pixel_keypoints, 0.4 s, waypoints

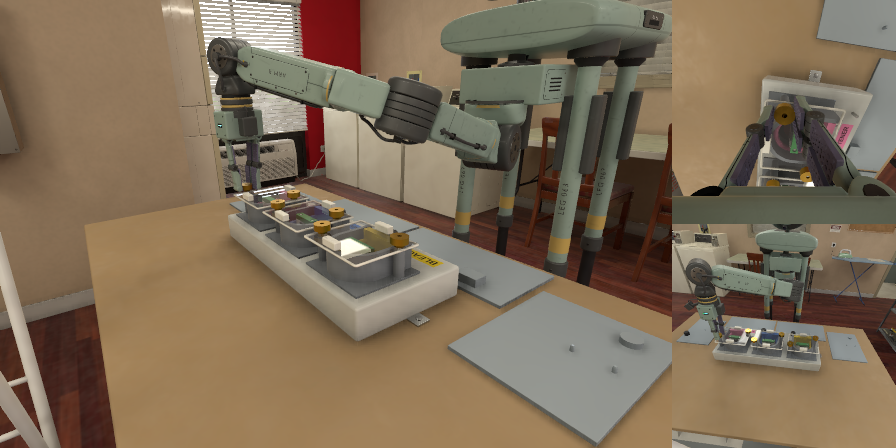R -196 -93 822, 3 94 35, 75 -25 62, 24. Base. Camera 309, -3 -94 -34

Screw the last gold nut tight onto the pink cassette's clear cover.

R404350502402435519418435484 B500500500
